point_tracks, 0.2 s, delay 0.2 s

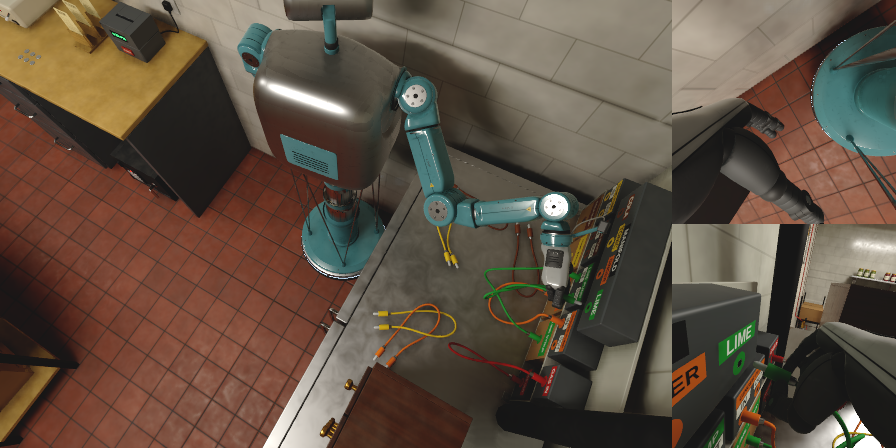R 530 177 939, 39 76 52, -56 64 -52, 3, tips 19 35 106, 18 61 108, 7 45 62. L -151 -266 1882, -24 91 35, -16 32 -94, 96, tips 15 12 123, 21 -106 124, 4 -106 125. Base. Camera 2282, -5 -39 -92
0: (556.0, 262.4, 0.877)
1: (562.9, 295.3, 0.945)
2: (560.3, 302.5, 0.933)
3: (0.019, 0.035, 0.106)
4: (0.018, 0.061, 0.108)
5: (0.007, 0.045, 0.062)
10: (308.4, 141.2, 1.840)
11: (299.9, 168.6, 1.827)
12: (305.6, 164.0, 1.936)
13: (0.015, 0.012, 0.123)
14: (0.021, -0.106, 0.124)
15: (0.004, -0.106, 0.125)
base: (0.000, 0.000, 0.000)

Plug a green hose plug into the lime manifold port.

0: (561.9, 266.4, 0.877)
1: (568.2, 299.6, 0.943)
2: (565.9, 306.0, 0.933)
3: (0.018, 0.040, 0.104)
4: (0.019, 0.057, 0.106)
